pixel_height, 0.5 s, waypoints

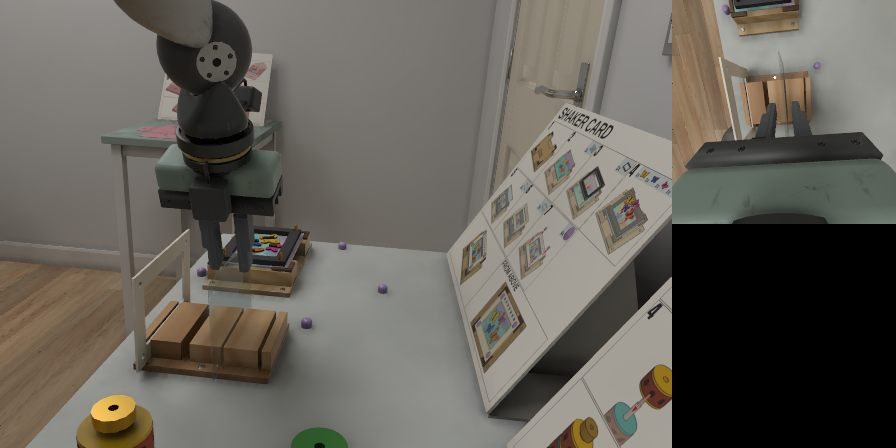R -101 228 548, 3 96 29, 99 0 -11, 21. Base. Camera 342, 2 32 95, 100 -5 0

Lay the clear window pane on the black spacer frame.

R229254117500500500479 B501500500
